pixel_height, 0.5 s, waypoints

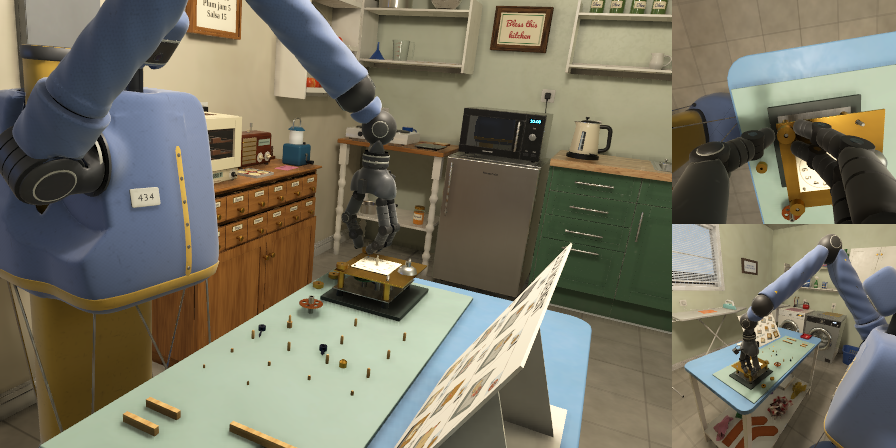R 102 367 1195, 0 100 0, 78 0 -63, 21, tips 0 -23 176, 15 21 178, -15 20 177. Base. Camera 472, 2 26 96, 100 -8 0

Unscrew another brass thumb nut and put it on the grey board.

R367241107499615500504t500499500i500502500m500503500 B500500500
